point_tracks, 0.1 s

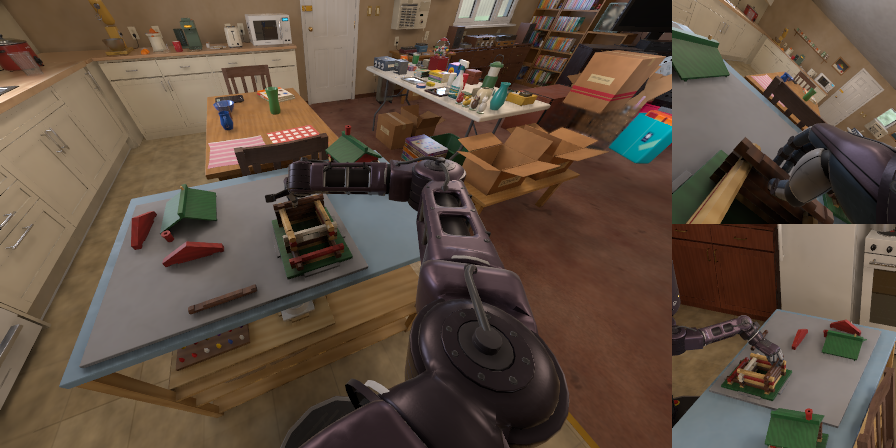R -127 -68 672, -7 58 81, -34 -78 52, 13, tips 13 26 104, 21 51 105, 5 52 104, -9 36 47, -19 35 42. Base. Head -42 45. Camera 1359, 0 -70 -71
0: (288.5, 169.4, 0.574)
1: (293.9, 204.5, 0.663)
2: (291.2, 196.4, 0.680)
3: (0.013, 0.026, 0.104)
4: (0.021, 0.051, 0.105)
5: (0.005, 0.052, 0.104)
6: (-0.009, 0.036, 0.047)
7: (-0.019, 0.035, 0.042)
base: (0.000, 0.000, 0.000)
head: (-0.729, 0.792)

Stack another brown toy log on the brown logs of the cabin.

0: (288.8, 170.9, 0.576)
1: (293.6, 203.9, 0.668)
2: (291.9, 199.1, 0.679)
3: (0.014, 0.037, 0.101)
4: (0.019, 0.045, 0.103)
5: (0.005, 0.048, 0.102)
7: (-0.018, 0.035, 0.042)
head: (-0.731, 0.791)
